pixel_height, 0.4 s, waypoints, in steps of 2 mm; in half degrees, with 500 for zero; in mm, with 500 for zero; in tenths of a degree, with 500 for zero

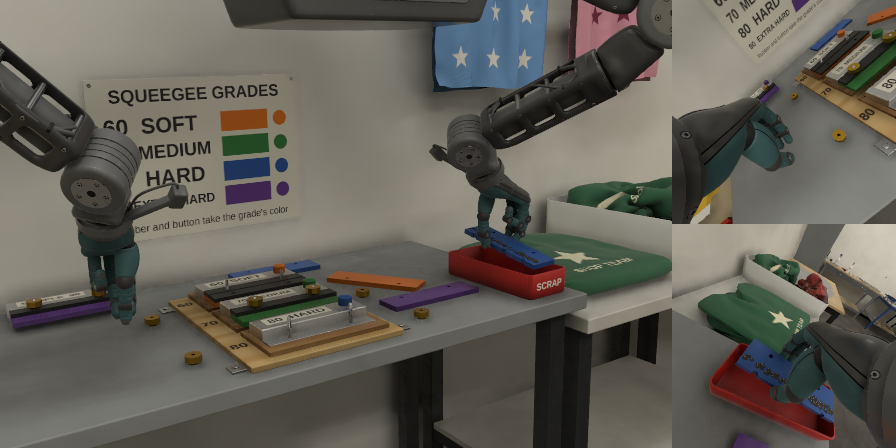R 289 304 1269, -4 99 15, 86 -4 51, 45, tips 15 18 124, 23 77 125, 6 77 125, -10 43 56. L -285 291 881, 0 100 0, 36 0 -93, 13, tips 15 -33 124, 24 -62 126, 6 -61 126, -10 -40 66. Base. Camera 1236, -1 21 98, 100 3 0

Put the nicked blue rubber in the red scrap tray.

R498248455525500508485t501517497i500491499m500493498r500500500 L124309472500500500501t500500499i500500500m500500500r500500499 B500500500
